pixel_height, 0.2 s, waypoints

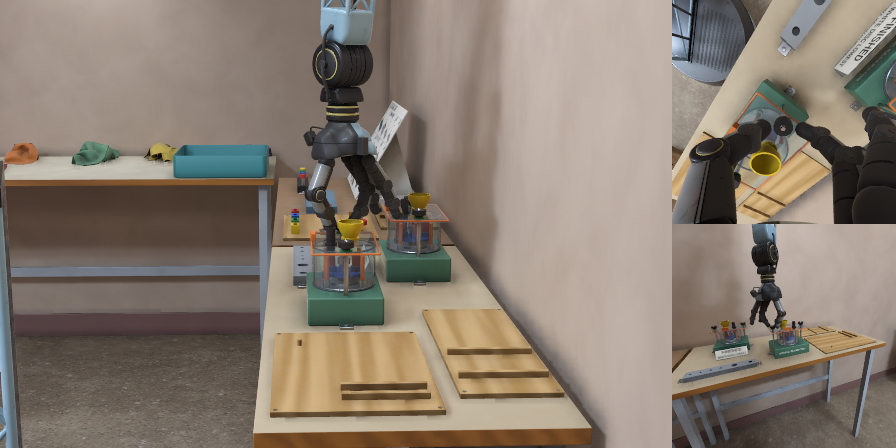R 13 334 1710, 0 100 0, 78 0 62, 32, tips 0 -29 175, 30 107 170, 0 26 178, -30 108 170. Camera 484, 0 20 98, 100 0 0

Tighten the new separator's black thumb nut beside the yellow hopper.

R341216149500488500506t500498500i500513491m500503500r500512491
